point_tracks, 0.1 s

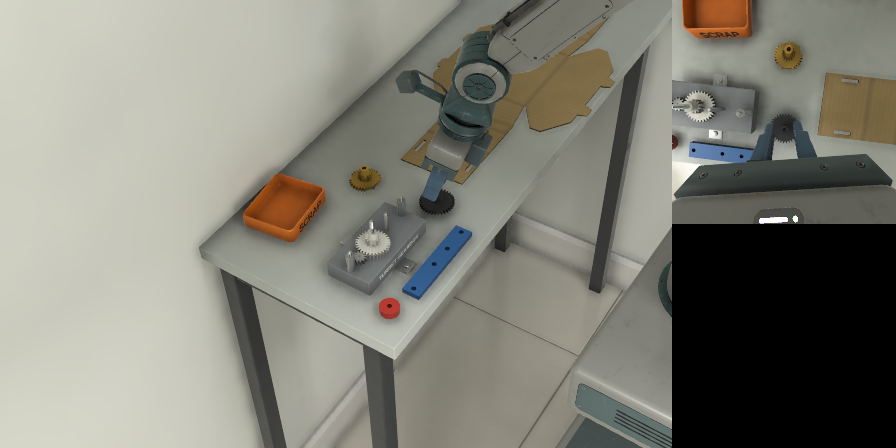R 141 -58 1331, -19 60 78, 41 -67 62, 27. Camera 961, -8 -70 -71
0: (459.6, 124.1, 1.237)
1: (429.3, 192.9, 1.316)
2: (440.8, 171.6, 1.345)

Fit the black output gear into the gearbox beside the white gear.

0: (459.5, 132.4, 1.247)
1: (429.3, 200.1, 1.326)
2: (440.7, 178.8, 1.355)
